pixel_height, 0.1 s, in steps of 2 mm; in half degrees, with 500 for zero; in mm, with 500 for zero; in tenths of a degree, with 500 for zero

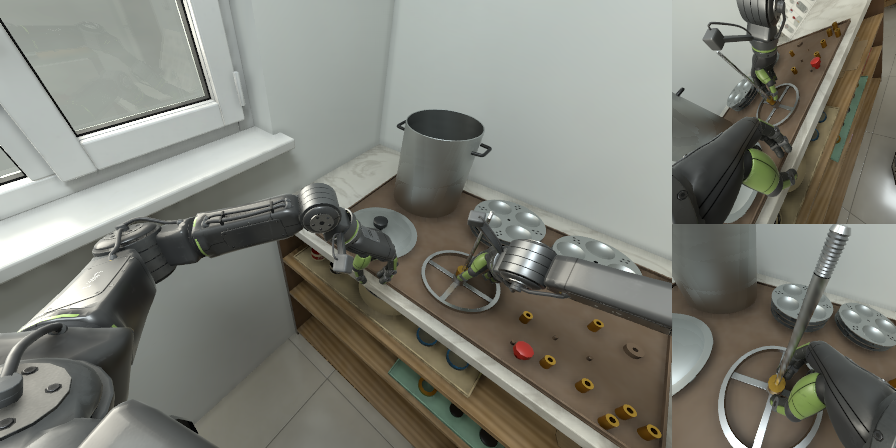R 304 530 404, -33 91 23, 76 11 64, 30, tips 15 25 124, 24 70 125, 6 70 126, -10 40 65, -21 39 59. L 77 491 362, 0 100 0, -98 0 -20, 24, tips 15 -27 124, 24 -66 125, 6 -66 125, -10 -40 66, -21 -39 60. Base. Camera 1438, 0 68 73, 100 0 0

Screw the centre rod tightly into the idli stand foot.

R466271454501467501501t500499500m500500500r500500500l500500500 L372276473500500500501t500500500i500500500m501500500r500500500l500500500 B500500500
